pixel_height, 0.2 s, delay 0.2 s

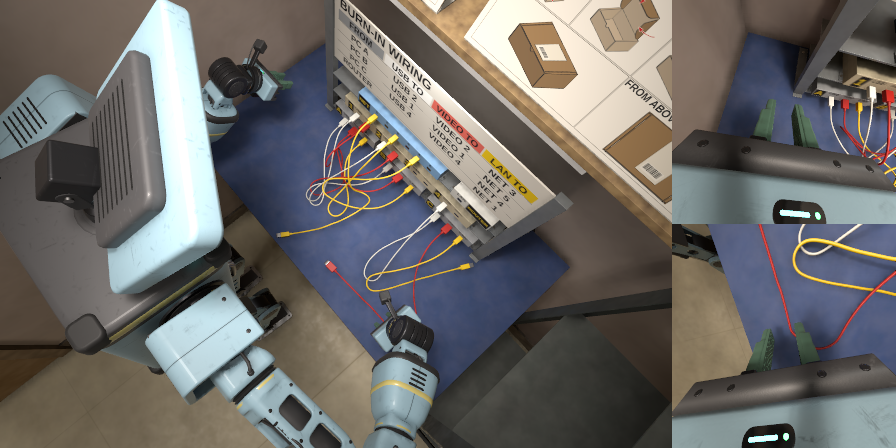R 130 1097 56, -16 97 20, 77 0 63, 30. L -140 981 702, 54 70 47, 65 0 -76, 24. Base. Camera 1166, 0 96 28, 100 0 0

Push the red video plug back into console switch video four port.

R380316071502500502503 L284080185500500500500 B500500500
